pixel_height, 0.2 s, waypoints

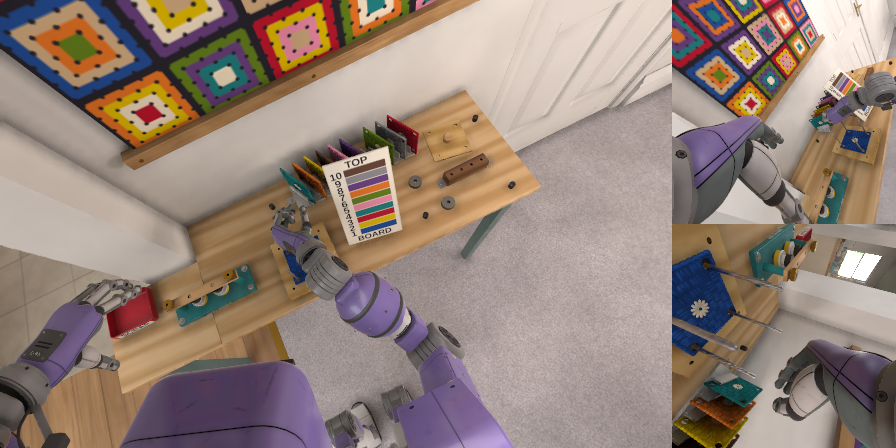R -217 756 309, 4 36 93, -100 9 1, 12, tips 14 33 124, 23 60 126, 6 60 125, -10 40 66. L -427 520 35, -7 98 16, -18 14 -97, 96, tips 15 12 123, 21 -106 124, 4 -106 125, -13 -107 122. Base. Camera 926, -15 93 34, 99 16 0

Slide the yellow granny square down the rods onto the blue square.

R296206171495514513500t500500500i500500500m500500500r500500500 L121326406 B500500500
